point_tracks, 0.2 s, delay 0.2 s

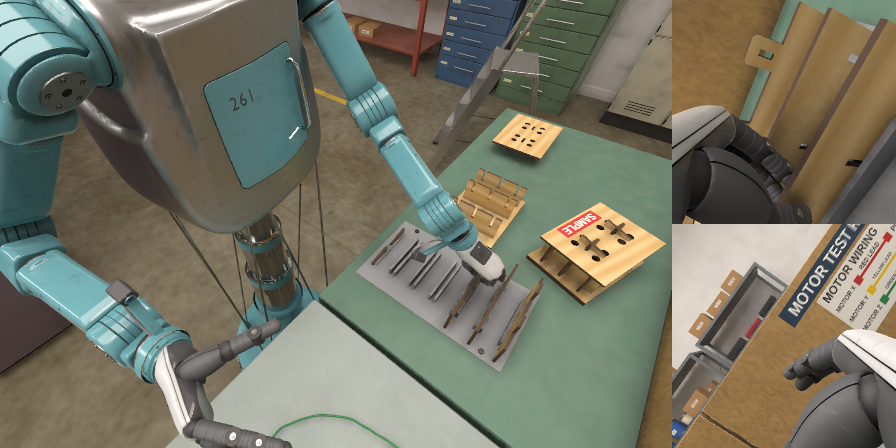R -66 164 339, 97 -23 -4, 15 76 -63, 96, tips 15 -12 123, 21 106 124, 4 106 125. L 328 115 749, 29 37 88, -75 -48 45, 9, tips 15 -36 125, 21 -60 126, 4 -59 125. Base. Camera 1587, -2 -67 -74
0: (161.2, 404.9, 0.344)
1: (270.0, 327.1, 0.376)
2: (273.4, 447.9, 0.302)
3: (0.015, -0.012, 0.123)
4: (0.021, 0.106, 0.124)
5: (0.004, 0.106, 0.125)
10: (484.0, 258.9, 0.643)
11: (472.5, 270.1, 0.755)
12: (484.4, 276.9, 0.742)
13: (0.015, -0.036, 0.125)
14: (0.021, -0.060, 0.126)
15: (0.004, -0.059, 0.125)
base: (0.000, 0.000, 0.000)

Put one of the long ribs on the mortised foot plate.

10: (484.0, 258.9, 0.643)
11: (474.2, 271.1, 0.753)
12: (482.5, 275.9, 0.744)
13: (0.015, -0.041, 0.125)
14: (0.021, -0.053, 0.126)
15: (0.004, -0.055, 0.125)
